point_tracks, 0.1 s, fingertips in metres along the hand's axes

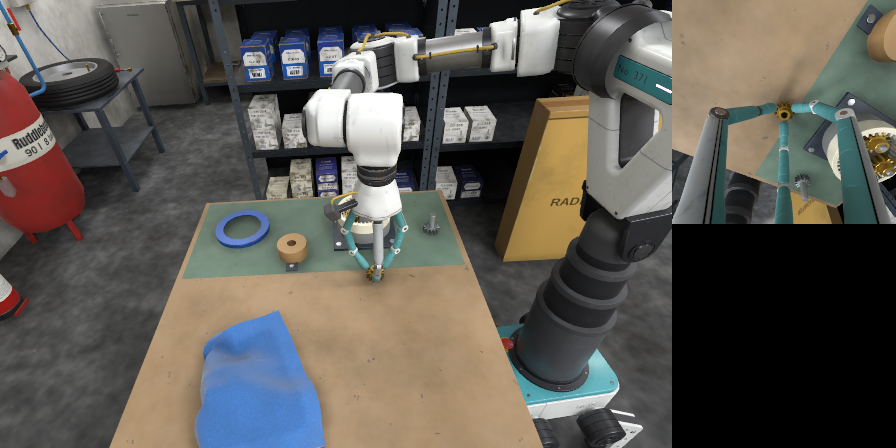R 73 82 716, 6 76 65, 0 -65 76, 27, tips 0 -20 200, 17 10 200, -17 10 200. Base. Camera 1374, -6 -76 -65
0: (374.9, 217.3, 0.638)
1: (375.3, 276.3, 0.698)
2: (373.3, 257.9, 0.734)
3 thumb: (0.000, -0.020, 0.200)
4 index: (0.017, 0.010, 0.200)
5 middle: (-0.017, 0.010, 0.200)
base: (0.000, 0.000, 0.000)

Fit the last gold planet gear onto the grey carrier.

0: (374.9, 217.3, 0.638)
1: (374.8, 271.9, 0.706)
2: (373.7, 262.0, 0.726)
3 thumb: (0.000, -0.014, 0.200)
4 index: (0.013, 0.007, 0.200)
5 middle: (-0.012, 0.007, 0.200)
